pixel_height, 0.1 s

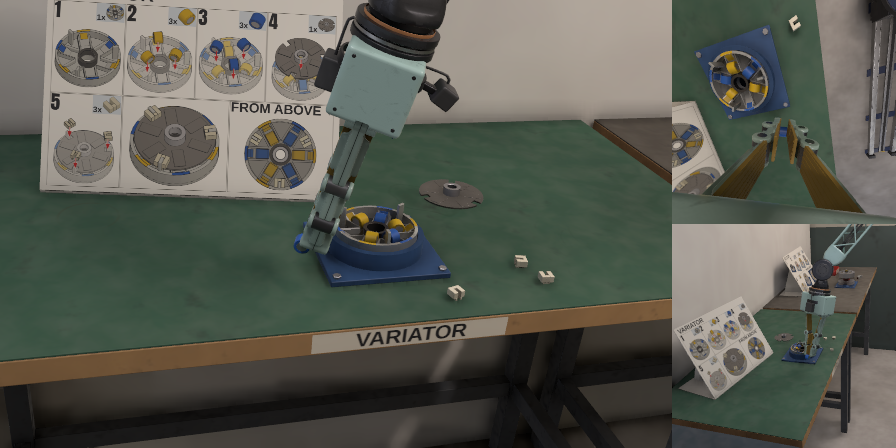R 16 453 836, -24 97 7, -14 3 -99, 14. Camera 529, 4 47 88, 100 -7 0

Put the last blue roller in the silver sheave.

R348186111500477483494
